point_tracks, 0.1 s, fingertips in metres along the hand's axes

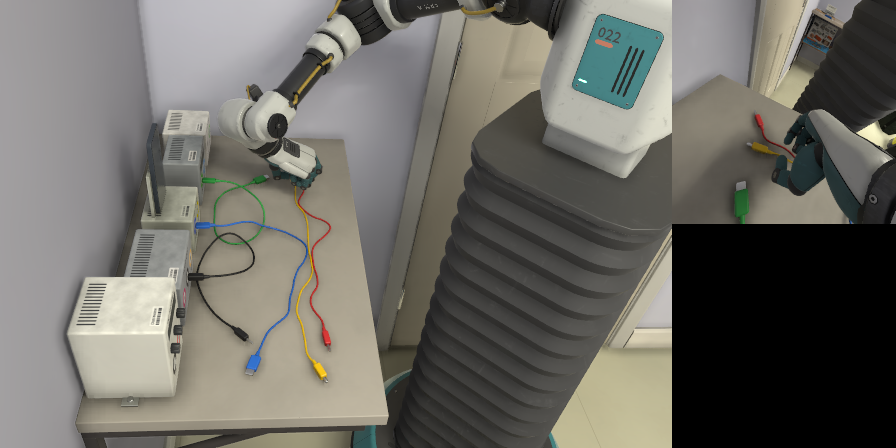R -87 -93 1267, -10 55 83, 99 1 12, 9, tips 18 30 107, 18 64 108, 6 43 74, -10 40 66, -22 39 59. Base. Camera 786, 9 -76 -65
0: (296.9, 141.8, 1.168)
1: (287.3, 179.2, 1.266)
2: (300.8, 179.5, 1.269)
3 thumb: (0.018, 0.030, 0.107)
4 index: (0.018, 0.064, 0.108)
5 middle: (0.006, 0.043, 0.074)
6 ring: (-0.010, 0.040, 0.066)
7 little: (-0.022, 0.039, 0.059)
base: (0.000, 0.000, 0.000)

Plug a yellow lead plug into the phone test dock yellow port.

0: (297.1, 142.2, 1.171)
1: (287.4, 179.7, 1.268)
2: (300.6, 179.9, 1.272)
4 index: (0.018, 0.065, 0.108)
5 middle: (0.006, 0.044, 0.074)
7 little: (-0.021, 0.040, 0.059)
